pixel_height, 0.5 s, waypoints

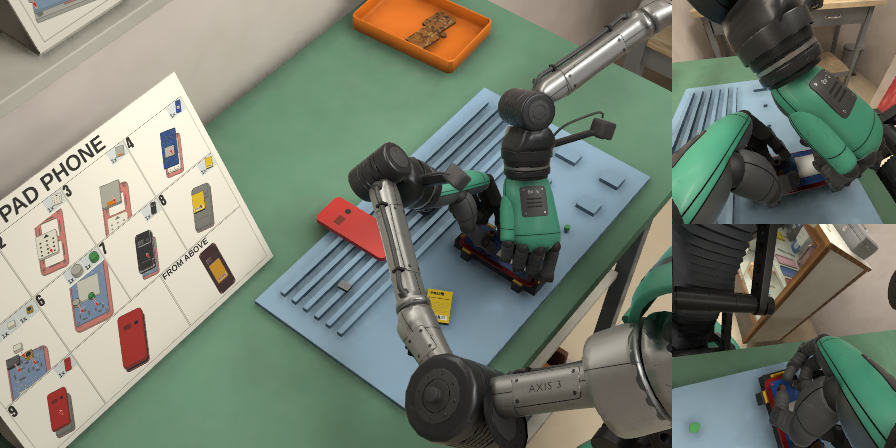R 261 1151 861, 0 100 0, 9 0 -100, 4, tips 18 33 106, 18 61 108, 6 44 74, -10 40 66, -21 39 60. L 209 1134 896, 47 82 -32, -57 0 -82, 7, tips 16 -31 124, 16 -63 126, 6 -43 74, -10 -40 66, -21 -39 60. Base. Camera 1180, -1 78 63, 100 1 0

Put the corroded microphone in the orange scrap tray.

R532264028500500500496t500505500i501495500m500500501r500500500l500500500 L493240038500500500500t499500501i500500499m500500501r500500500l500500500 B500500500
